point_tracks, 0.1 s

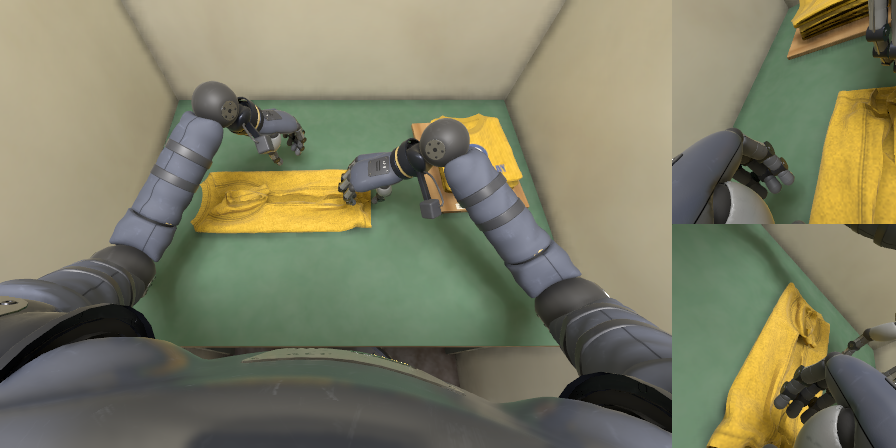R 61 -53 646, -1 32 95, -100 -4 0, 32, tips 15 23 124, 21 71 125, 4 70 125, -13 71 122, -28 73 109. L -111 -161 698, 0 45 89, -74 60 -30, 33, tips 15 -23 124, 21 -71 125, 4 -71 125, -12 -72 122, -28 -74 109. Base. Head 7 63. Camera 1426, 0 -45 -89
0: (369.9, 171.4, 0.532)
1: (375.4, 198.8, 0.645)
2: (351.1, 197.8, 0.646)
3: (0.015, 0.023, 0.124)
4: (0.021, 0.071, 0.125)
5: (0.004, 0.070, 0.125)
6: (-0.013, 0.071, 0.122)
7: (-0.028, 0.073, 0.109)
10: (278.4, 113.5, 0.591)
11: (278.0, 159.8, 0.690)
12: (296.1, 147.7, 0.706)
13: (0.015, -0.023, 0.124)
14: (0.021, -0.071, 0.125)
15: (0.004, -0.071, 0.125)
16: (-0.012, -0.072, 0.122)
17: (-0.028, -0.074, 0.109)
base: (0.000, 0.000, 0.000)
head: (0.131, 1.103)

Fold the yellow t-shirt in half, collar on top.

0: (368.5, 175.1, 0.537)
1: (374.1, 201.6, 0.651)
2: (350.1, 200.8, 0.651)
10: (296.6, 113.9, 0.594)
11: (293.1, 159.1, 0.695)
12: (312.4, 148.6, 0.708)
17: (-0.027, -0.074, 0.109)
